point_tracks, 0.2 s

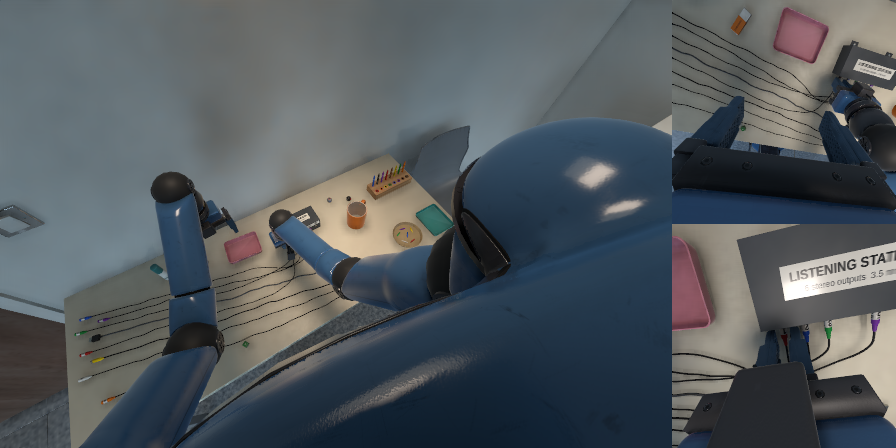R -190 75 1012, -11 37 92, 86 -43 27, 17. L -337 36 746, 1 48 88, 82 -50 27, 94. Base. Camera 940, 0 -53 -85
0: (283.1, 231.9, 0.902)
1: (281.1, 244.6, 1.007)
2: (289.8, 240.3, 1.017)
10: (195.9, 214.1, 0.641)
11: (234.4, 225.6, 0.762)
12: (196.5, 246.4, 0.731)
base: (0.000, 0.000, 0.000)

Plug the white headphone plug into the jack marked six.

0: (286.3, 233.4, 0.877)
1: (283.2, 244.6, 0.985)
2: (292.4, 240.8, 0.994)
10: (195.9, 214.1, 0.641)
11: (234.5, 225.6, 0.761)
12: (196.5, 246.5, 0.731)
